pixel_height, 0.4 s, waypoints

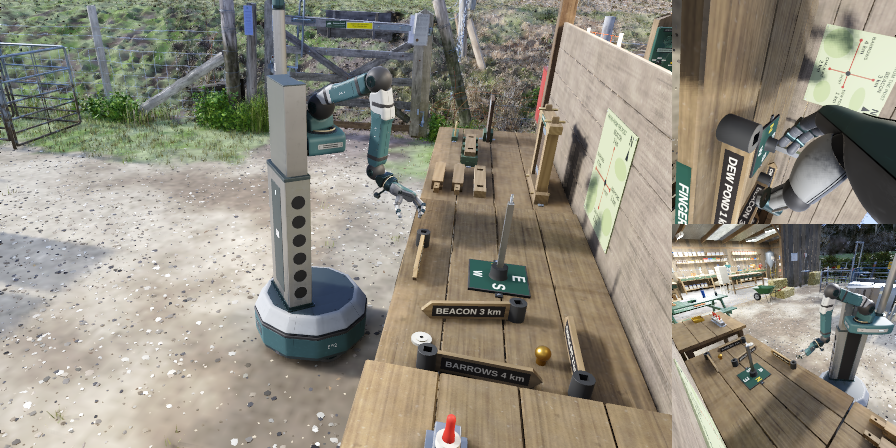R 292 813 1737, 7 51 -86, 100 0 8, 61, tips 15 9 125, 21 85 126, 4 84 125. Base. Camera 931, 0 44 90, 100 -1 0

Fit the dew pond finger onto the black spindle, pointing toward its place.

R409214117500500500499t500500500i500499499m500500500 B612489379
